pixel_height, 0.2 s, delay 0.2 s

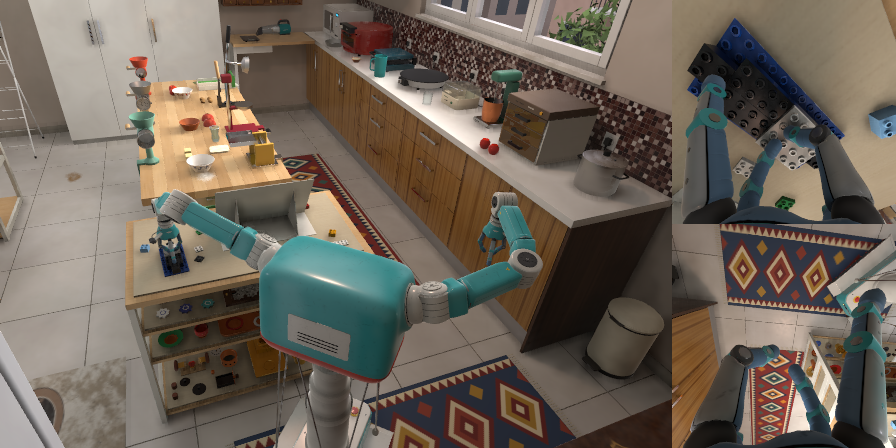R 611 1002 1332, -1 100 1, -95 -2 32, 19, tips 0 -16 123, 92 0 112, 0 16 123, -96 0 109. L -634 1147 1466, -2 100 1, -91 -1 -42, 8, tips 0 9 122, 81 0 120, 0 -12 122, -80 0 120. Base. Camera 1202, 2 56 83, 100 -4 0

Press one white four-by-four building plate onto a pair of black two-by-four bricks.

R488249202500500500499t500500500i504500496m500501501r501500501 L171249054498500499509t500507501i512500491m500496501r484500489 B500500500
